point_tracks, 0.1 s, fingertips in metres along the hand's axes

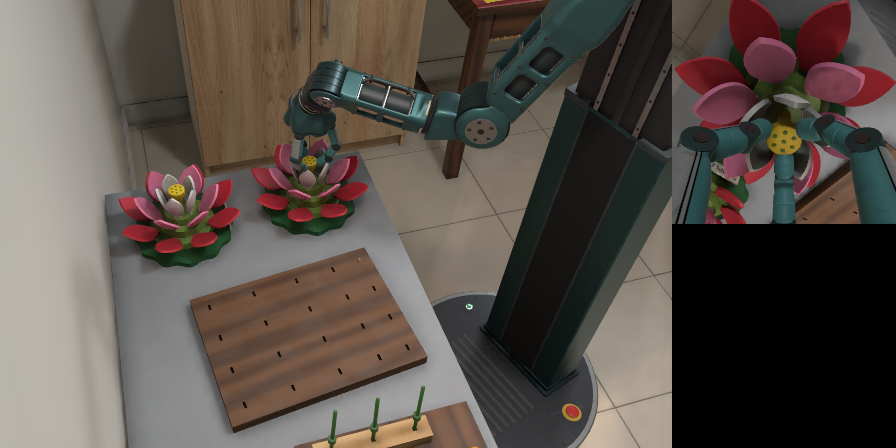R -54 -130 1390, -4 67 74, 51 65 -57, 25, tips 0 -21 151, 18 10 151, -18 10 152. Base. Camera 1057, 3 -68 -74
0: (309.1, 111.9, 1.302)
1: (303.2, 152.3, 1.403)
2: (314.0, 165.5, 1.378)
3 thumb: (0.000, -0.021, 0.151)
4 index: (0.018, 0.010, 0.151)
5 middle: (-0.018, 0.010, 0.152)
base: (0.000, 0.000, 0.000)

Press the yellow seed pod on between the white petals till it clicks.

0: (309.7, 116.6, 1.310)
1: (306.4, 158.9, 1.406)
2: (313.6, 167.6, 1.389)
3 thumb: (0.000, -0.011, 0.148)
4 index: (0.006, 0.003, 0.146)
5 middle: (-0.005, 0.003, 0.146)
base: (0.000, 0.000, -0.001)
